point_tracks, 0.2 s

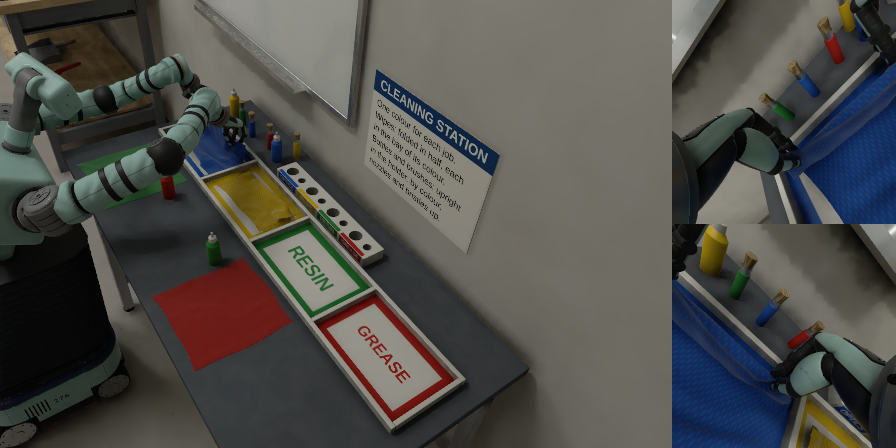R -328 -262 1730, -13 70 70, 82 -32 47, 2, tips 9 29 105, 18 37 104, 3 49 105. L -423 -370 1815, -10 74 66, -82 32 -48, 0, tips 13 -26 105, 18 -39 105, 3 -38 106. Base. Camera 1066, 7 -73 -68
0: (232.4, 109.1, 1.646)
1: (229.5, 141.8, 1.724)
2: (235.6, 140.2, 1.735)
3: (0.009, 0.029, 0.105)
4: (0.018, 0.037, 0.104)
5: (0.003, 0.049, 0.105)
10: (206.6, 80.1, 1.735)
11: (206.0, 113.5, 1.810)
12: (211.6, 112.2, 1.820)
13: (0.013, -0.026, 0.105)
14: (0.018, -0.039, 0.105)
15: (0.003, -0.038, 0.106)
base: (0.000, 0.000, 0.000)

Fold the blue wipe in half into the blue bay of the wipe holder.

0: (232.3, 109.3, 1.646)
1: (229.6, 142.0, 1.725)
2: (235.3, 140.5, 1.734)
3: (0.013, 0.032, 0.104)
4: (0.018, 0.036, 0.103)
10: (206.4, 80.4, 1.735)
11: (205.8, 113.8, 1.810)
12: (211.5, 112.5, 1.820)
13: (0.012, -0.031, 0.104)
14: (0.018, -0.037, 0.104)
15: (0.003, -0.037, 0.105)
